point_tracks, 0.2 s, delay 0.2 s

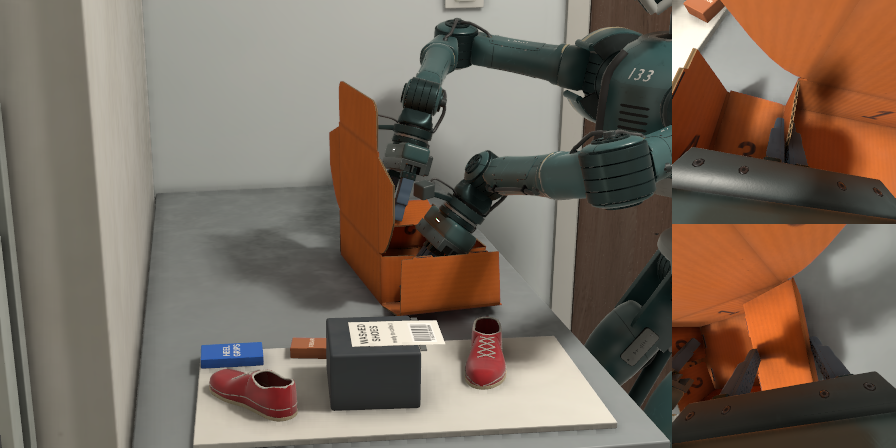R 96 -21 1822, -26 96 1, -24 -8 97, 70. L 112 92 1617, -59 80 10, -22 -28 93, 2. Base. Camera 600, -1 -96 -30
0: (407.8, 145.0, 1.820)
1: (397.2, 212.8, 1.779)
2: (382.4, 209.3, 1.866)
10: (453.7, 220.5, 1.604)
11: (405.1, 279.8, 1.627)
12: (409.2, 284.7, 1.606)
base: (0.000, 0.000, 0.000)

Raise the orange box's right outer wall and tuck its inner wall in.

0: (412.9, 162.1, 1.816)
1: (394.6, 231.1, 1.803)
2: (382.2, 219.7, 1.871)
10: (453.5, 222.5, 1.605)
11: (404.5, 281.7, 1.626)
12: (408.3, 286.0, 1.607)
